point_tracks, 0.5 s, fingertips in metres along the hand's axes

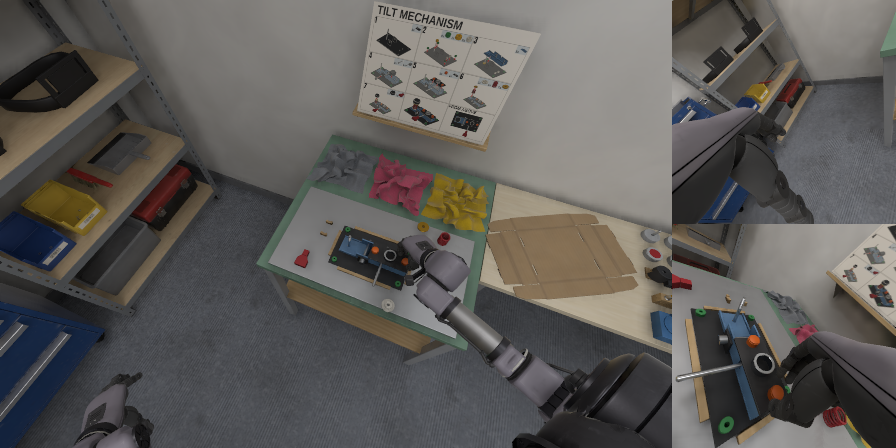R 211 106 876, -1 45 89, -26 -86 43, 30, tips 15 24 124, 22 69 125, 5 69 126, -11 40 65, -27 38 59. L -447 408 664, 0 50 87, 58 71 -41, 96, tips 15 12 123, 26 -105 124, 5 -106 125, -16 -106 122, -40 -102 103. Base. Head -36 60. Camera 1668, 0 -50 -87
0: (415.3, 242.6, 0.769)
1: (408.0, 265.9, 0.865)
2: (402.0, 250.7, 0.886)
3 thumb: (0.015, 0.024, 0.124)
4 index: (0.022, 0.069, 0.125)
5 middle: (0.005, 0.069, 0.126)
6 ring: (-0.011, 0.040, 0.065)
7 little: (-0.027, 0.038, 0.059)
10: (103.4, 403.2, 0.560)
11: (147.8, 426.2, 0.640)
12: (132.2, 377.8, 0.688)
13 thumb: (0.015, 0.012, 0.123)
14 index: (0.026, -0.105, 0.124)
15 middle: (0.005, -0.106, 0.125)
16 ring: (-0.016, -0.106, 0.122)
17 little: (-0.040, -0.102, 0.103)
base: (0.000, 0.000, 0.000)
head: (-0.620, 1.049)

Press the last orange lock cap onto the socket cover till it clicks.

0: (415.5, 242.2, 0.766)
1: (407.7, 264.3, 0.864)
2: (402.6, 251.6, 0.882)
3 thumb: (0.015, 0.029, 0.124)
4 index: (0.022, 0.064, 0.125)
5 middle: (0.005, 0.064, 0.125)
6 ring: (-0.012, 0.041, 0.065)
10: (103.4, 403.2, 0.560)
11: (147.8, 426.1, 0.641)
12: (132.2, 377.7, 0.688)
head: (-0.618, 1.049)
